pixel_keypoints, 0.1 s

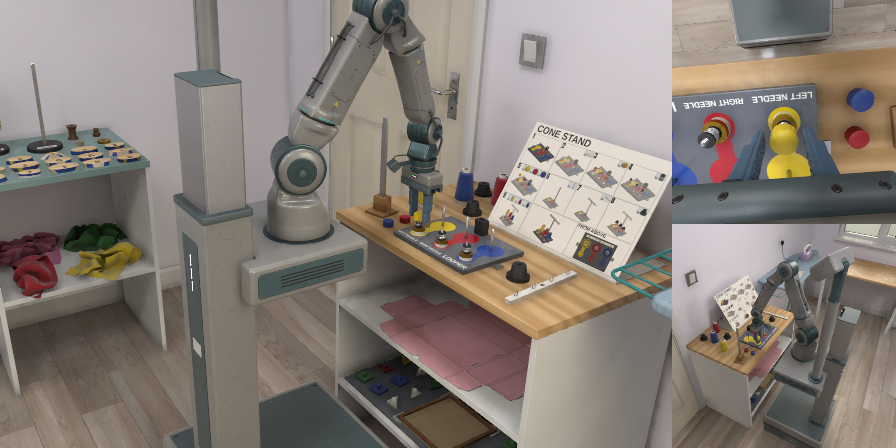R 215 -26 1849, -1 92 39, -54 -33 78, 41. Base. Camera 1524, 1 -92 -39

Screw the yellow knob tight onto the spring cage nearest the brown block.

R585418500586486507579481493 B500500500
